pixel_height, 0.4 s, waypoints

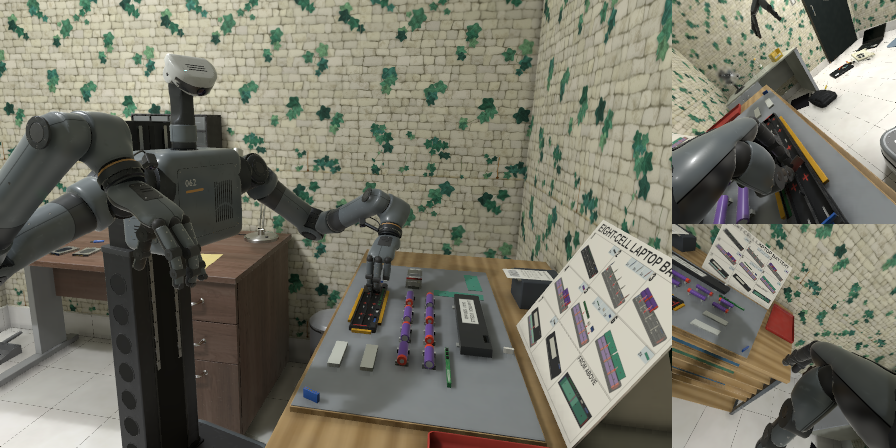R -255 223 662, 0 100 -1, 89 0 -45, 96, tips 17 -13 122, 29 106 123, 6 107 125, -18 107 121. L 107 419 1125, -6 99 -11, 30 12 95, 0, tips 18 -41 122, 24 -54 124, 6 -51 123, -14 -43 57. Base. Camera 461, 0 22 98, 100 -2 0

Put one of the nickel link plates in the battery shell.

R166268237500500500500t500500500i500500500m500500500r500500500 L375285042498489487500t501472486i499518491m500515491r500500501
